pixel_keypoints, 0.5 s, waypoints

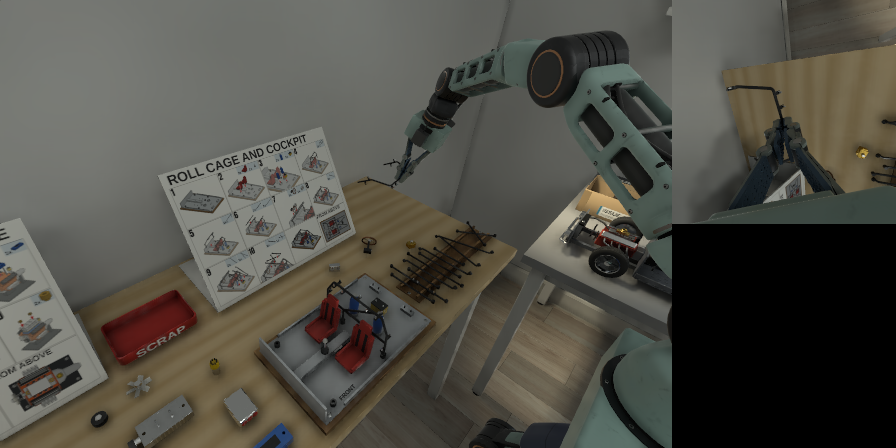R 192 -143 1016, -30 64 71, 75 62 -24, 3. Base. Camera 596, 4 -81 -59

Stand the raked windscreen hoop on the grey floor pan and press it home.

R578317395562384391567387394
